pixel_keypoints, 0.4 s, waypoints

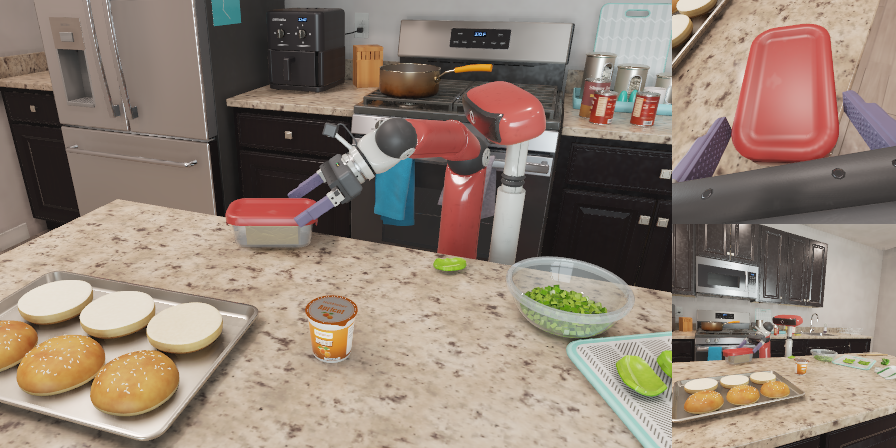R -71 -33 1013, -82 56 9, -18 -41 90, 110. Camera 1369, 0 -91 -41

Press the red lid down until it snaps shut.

R501387482457467500450438478
